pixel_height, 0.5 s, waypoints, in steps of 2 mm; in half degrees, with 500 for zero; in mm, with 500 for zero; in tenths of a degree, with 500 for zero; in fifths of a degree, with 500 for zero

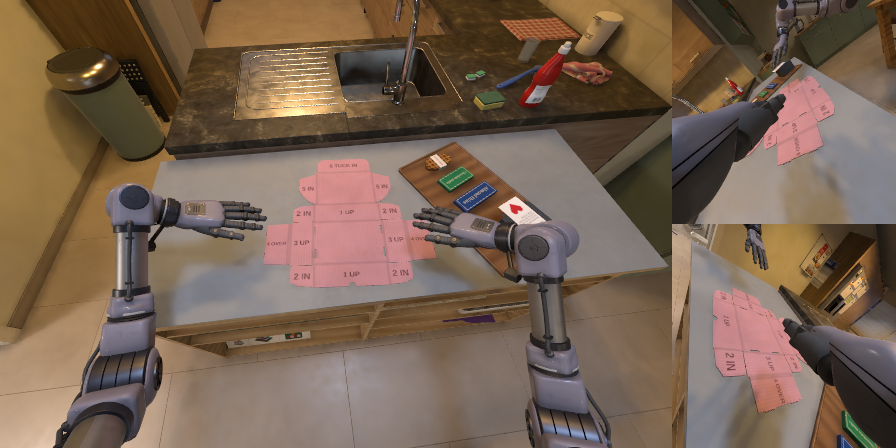R 279 614 315, -17 98 12, -78 -21 59, 29, tips 55 104 74, 30 143 97, 5 153 102, -20 145 97, -44 120 88. L -279 613 341, 20 98 5, -95 21 -22, 30, tips 56 -104 74, 30 -143 97, 5 -154 102, -20 -145 98, -44 -119 89. Base. Head 0 58. Camera 1560, 0 85 53, 100 0 0

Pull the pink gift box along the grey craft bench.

R443247469500500500501i499500500m500500500r500500500l499502497 L229238469500500500501t500500500i499500500m500500500r500501500l499498497 B500500500
